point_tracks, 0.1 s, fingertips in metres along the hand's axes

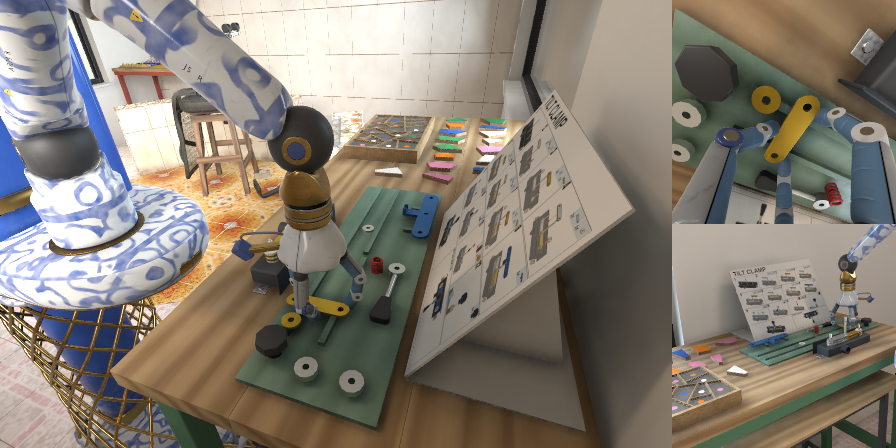R -27 121 522, 5 86 52, 37 -50 79, 53, tips 0 -14 147, 38 23 146, -39 23 146. Base. Camera 1246, -6 -85 -52
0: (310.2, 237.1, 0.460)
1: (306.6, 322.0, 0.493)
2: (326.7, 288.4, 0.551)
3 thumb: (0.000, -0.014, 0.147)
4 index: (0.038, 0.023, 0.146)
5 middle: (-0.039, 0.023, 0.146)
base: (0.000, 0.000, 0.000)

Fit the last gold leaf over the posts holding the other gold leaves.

0: (310.3, 237.6, 0.460)
1: (309.0, 318.4, 0.499)
2: (324.8, 292.0, 0.545)
3 thumb: (0.000, -0.006, 0.142)
4 index: (0.028, 0.016, 0.145)
5 middle: (-0.028, 0.016, 0.145)
